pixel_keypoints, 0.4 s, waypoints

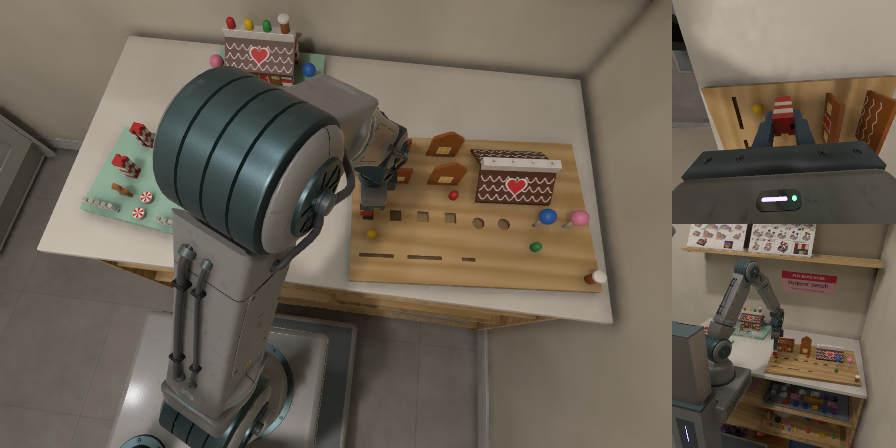R 70 -53 758, 0 34 94, 2 -94 34, 26. Base. Camera 797, 0 -34 -94

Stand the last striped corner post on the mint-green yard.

R452399490461447497458436485 B500500500
